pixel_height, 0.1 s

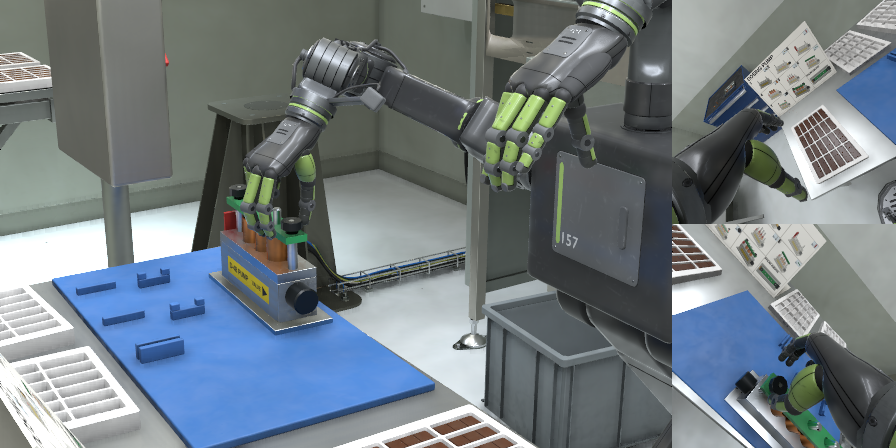R -76 462 1376, 0 100 1, -73 1 -68, 52, tips 14 11 124, 24 78 125, 6 78 125, -10 40 66, -22 39 60. L 196 282 1005, 0 100 0, 87 0 49, 96, tips 15 12 123, 21 -106 124, 4 -106 125, -13 -107 122, -28 -104 102. Base. Camera 625, 0 32 95, 100 1 0

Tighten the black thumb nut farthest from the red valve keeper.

R284223163500500500486t502505500m500500500r500500500l500500500 L540164343500500500500 B500500500
